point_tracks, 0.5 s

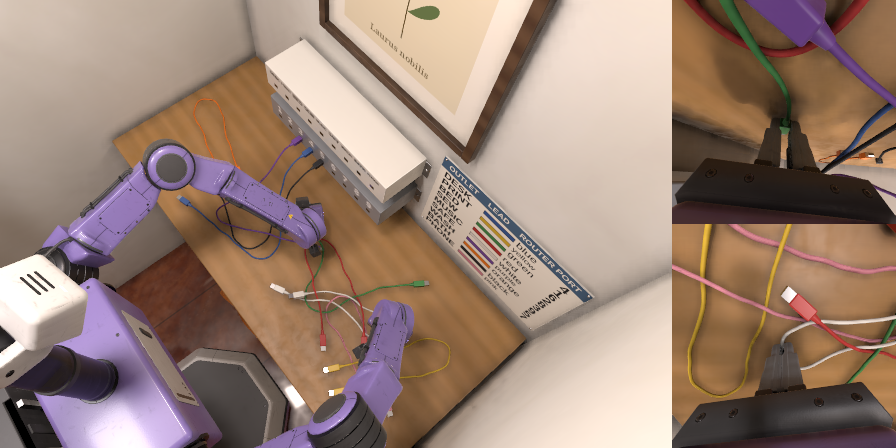R 128 267 1199, 6 33 94, -76 -60 26, 4. L -91 -47 1331, -11 -28 96, -99 13 -8, 14. Base. Camera 1220, 1 -40 -91
0: (389.4, 325.4, 1.086)
1: (390.9, 335.1, 1.196)
2: (383.4, 328.8, 1.202)
10: (303.6, 217.4, 1.216)
11: (295.3, 206.5, 1.329)
12: (307.7, 205.0, 1.332)
base: (0.000, 0.000, 0.000)

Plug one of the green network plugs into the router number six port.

0: (389.4, 325.5, 1.086)
1: (390.4, 334.7, 1.197)
2: (384.0, 329.3, 1.202)
10: (304.4, 220.6, 1.176)
11: (298.5, 208.8, 1.290)
12: (306.0, 207.9, 1.291)
